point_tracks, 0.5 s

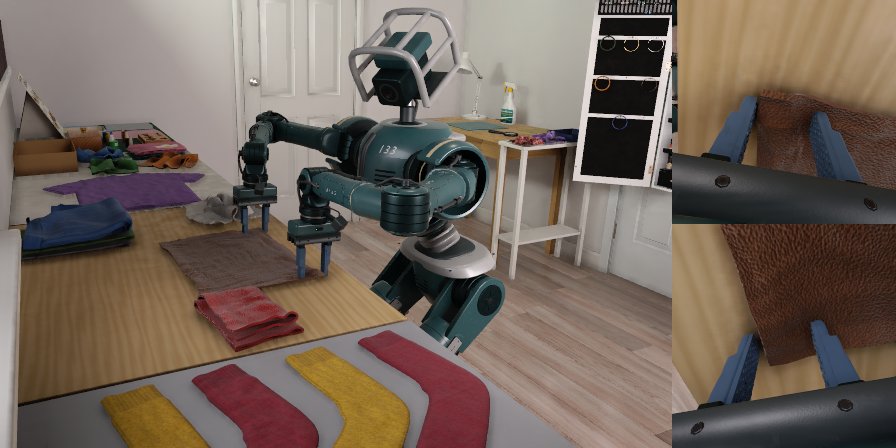R -223 13 1680, -4 96 29, -88 10 -46, 46. L -52 107 1387, -4 96 26, -88 9 -46, 47. Base. Camera 1337, 1 -95 -30
0: (254.2, 185.1, 1.645)
1: (265.2, 226.5, 1.695)
2: (242.4, 228.9, 1.664)
10: (313.5, 219.3, 1.355)
11: (298.5, 272.3, 1.372)
12: (325.1, 268.6, 1.402)
base: (0.000, 0.000, 0.000)

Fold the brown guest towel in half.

0: (253.8, 186.3, 1.646)
1: (265.2, 227.5, 1.696)
2: (242.4, 230.2, 1.665)
10: (313.3, 220.7, 1.356)
11: (298.4, 273.6, 1.373)
12: (325.0, 269.8, 1.403)
